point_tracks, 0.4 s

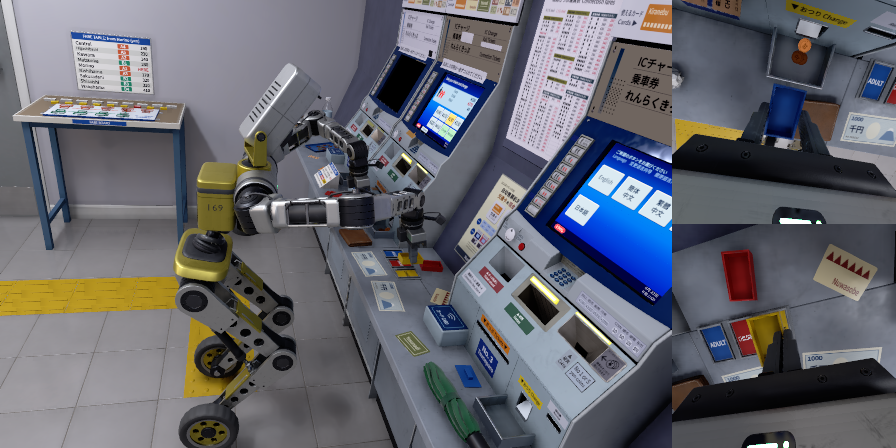R 241 108 1436, 9 87 49, 21 46 -86, 2. L 94 -74 1682, 10 87 49, 21 46 -86, 41. Base. Camera 778, 11 -89 -44
0: (411.4, 224.2, 1.377)
1: (410.7, 255.5, 1.445)
2: (413.1, 259.1, 1.426)
10: (358.3, 172.8, 1.623)
11: (362.8, 206.4, 1.655)
12: (358.4, 199.4, 1.708)
base: (0.000, 0.000, 0.000)

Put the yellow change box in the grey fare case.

0: (409.7, 229.8, 1.382)
1: (409.1, 261.0, 1.448)
2: (411.3, 264.4, 1.431)
10: (358.2, 172.9, 1.622)
11: (362.6, 206.4, 1.656)
12: (358.5, 199.7, 1.706)
